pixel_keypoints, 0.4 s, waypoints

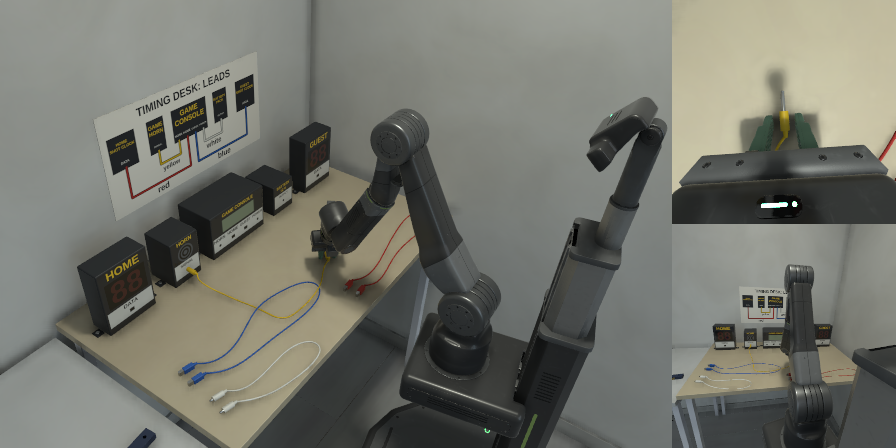R -26 91 1743, -11 48 87, 98 -7 16, 30. Base. Camera 1131, 4 -80 -60

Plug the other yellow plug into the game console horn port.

R495513497487541499494541496 B500500500
